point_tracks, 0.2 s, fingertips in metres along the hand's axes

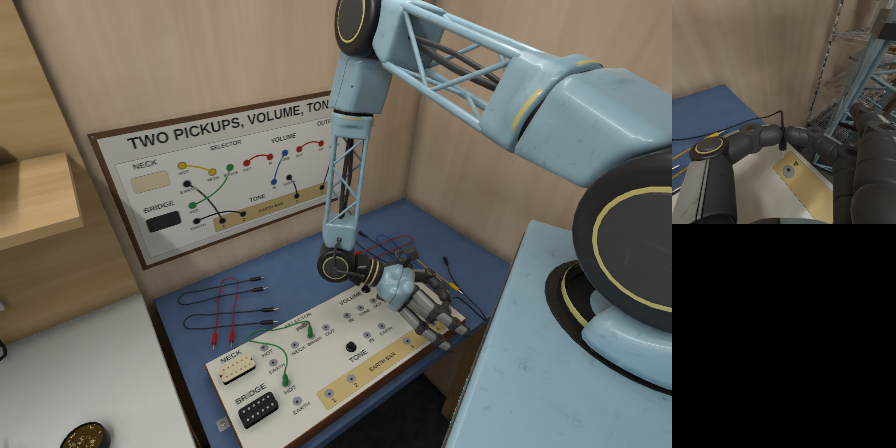R 257 181 811, 92 37 9, -15 58 -80, 1, tips 0 -15 158, 30 94 177, 0 10 160, -30 94 176. Base. Camera 724, 2 -81 -59
0: (399.9, 283.2, 0.800)
1: (447.0, 298.5, 0.820)
2: (447.9, 305.6, 0.803)
3 thumb: (0.000, -0.015, 0.158)
4 index: (0.030, 0.094, 0.177)
5 middle: (0.000, 0.010, 0.160)
6 ring: (-0.030, 0.094, 0.176)
base: (0.000, 0.000, 0.000)

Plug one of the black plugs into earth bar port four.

0: (399.9, 283.1, 0.800)
1: (447.0, 298.8, 0.819)
2: (447.9, 305.4, 0.803)
3 thumb: (0.000, -0.002, 0.150)
4 index: (0.030, 0.091, 0.178)
5 middle: (0.000, -0.012, 0.145)
6 ring: (-0.030, 0.090, 0.178)
